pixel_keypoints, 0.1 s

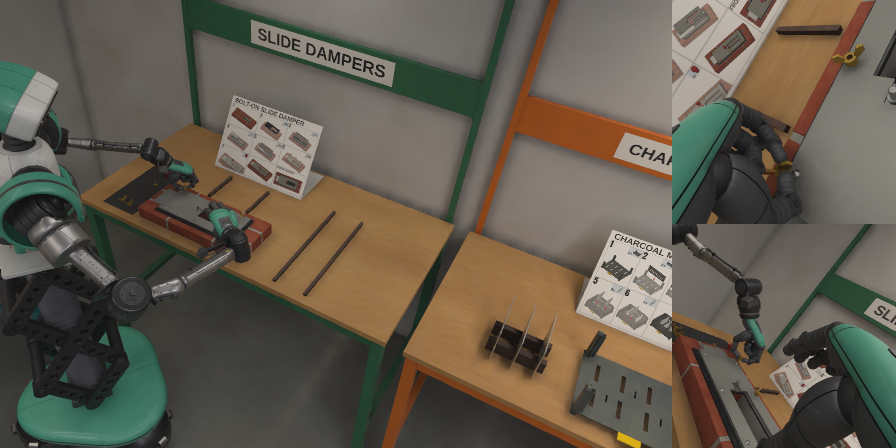R -381 7 1733, -37 18 91, -30 -95 7, 96, tips 15 -8 124, 21 102 125, 4 103 125, -13 103 121, -27 98 105. L -567 -130 2102, -9 75 65, -88 25 -40, 3, tips 17 -34 106, 19 -57 108, 7 -45 63, -10 -43 56, -22 -42 51. Base. Camera 1397, 8 -75 -66

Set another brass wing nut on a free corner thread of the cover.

R384491500383530500372474500t500500500m500501500r500501501l499503498 L347411501349450502352449500t500496498i500504498m500500500r500500500l500500500 B500500500
